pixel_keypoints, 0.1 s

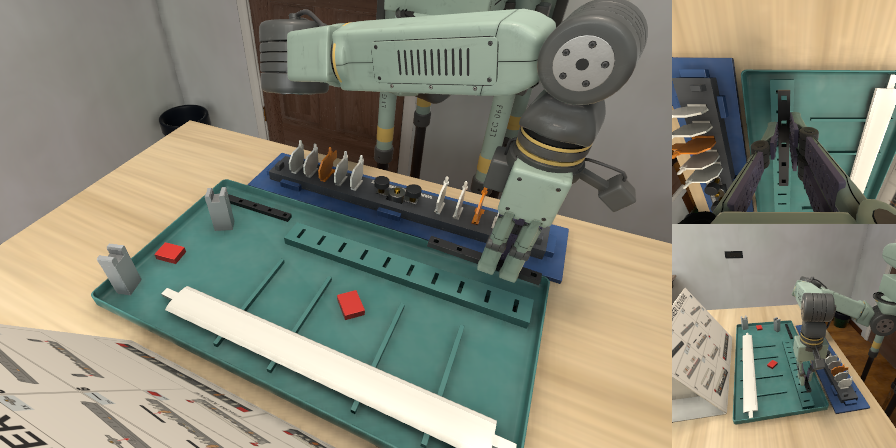R 201 40 505, -3 74 68, -45 60 -67, 13. Base. Camera 468, -2 -74 -67

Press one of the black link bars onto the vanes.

R697362585668474567665492579 B500500500
